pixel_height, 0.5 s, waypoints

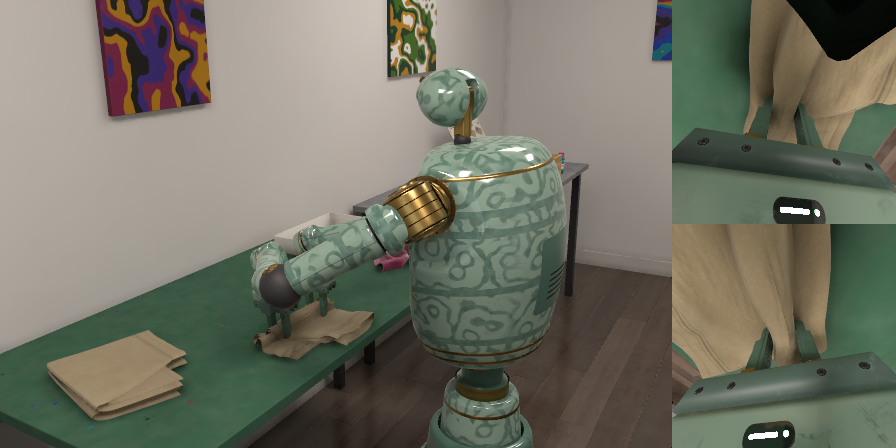R -71 743 1760, 6 99 11, -84 -1 54, 31. L -164 742 1623, 7 99 14, 85 1 -53, 31. Base. Camera 764, -1 27 96, 100 3 0

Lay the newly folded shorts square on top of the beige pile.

R321312016500500498477 L284333017499500499478 B500500500
